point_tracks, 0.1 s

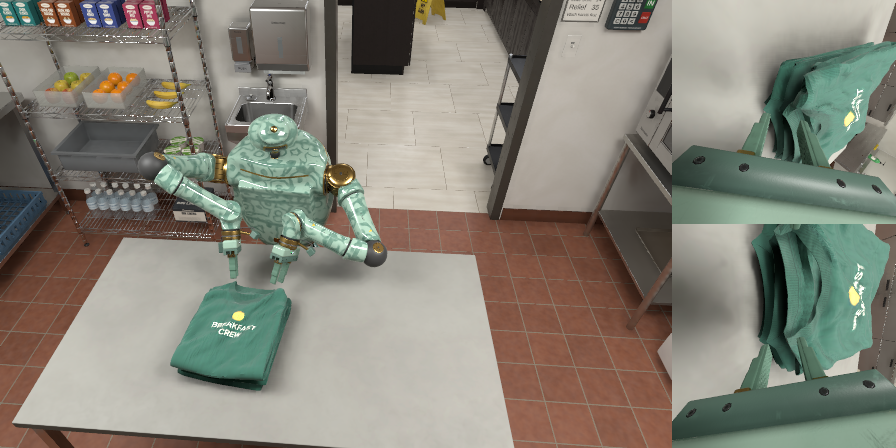R -352 173 1632, 5 100 7, 7 6 -100, 36. L -201 191 1620, -30 94 13, -42 -1 -91, 39. Base. Camera 1297, 0 -75 -66
0: (230.9, 238.4, 1.624)
1: (234.4, 271.6, 1.660)
2: (232.1, 274.3, 1.604)
10: (286.5, 245.7, 1.605)
11: (271.8, 279.4, 1.593)
12: (280.9, 277.7, 1.647)
base: (0.000, 0.000, 0.000)

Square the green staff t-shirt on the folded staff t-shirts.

0: (228.3, 234.8, 1.613)
1: (230.7, 267.5, 1.657)
2: (229.8, 271.2, 1.595)
10: (286.7, 242.5, 1.592)
11: (273.4, 277.1, 1.581)
12: (283.0, 274.6, 1.639)
